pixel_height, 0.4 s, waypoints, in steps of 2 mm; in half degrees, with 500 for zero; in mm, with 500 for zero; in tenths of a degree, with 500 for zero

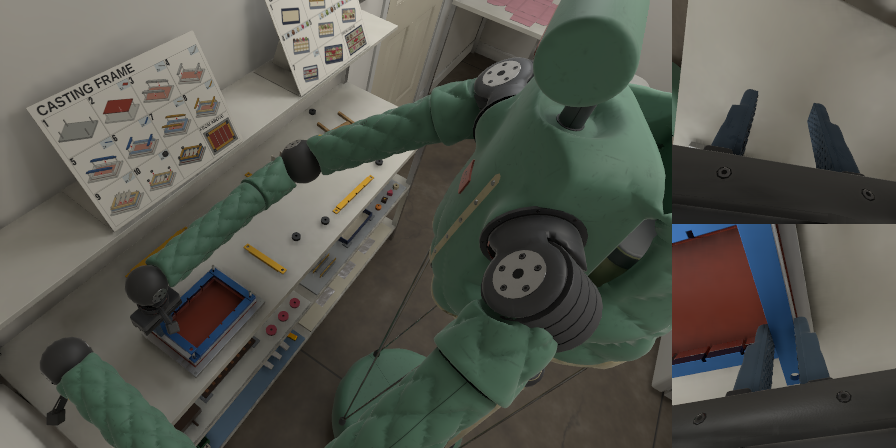R -313 1111 515, 0 100 0, -56 0 -83, 19. L -408 1091 332, 0 100 0, -90 0 43, 46. Base. Camera 2027, 9 78 62, 99 -12 0

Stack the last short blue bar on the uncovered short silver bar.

R164329450501501499481 L098396468500501500499 B500501500
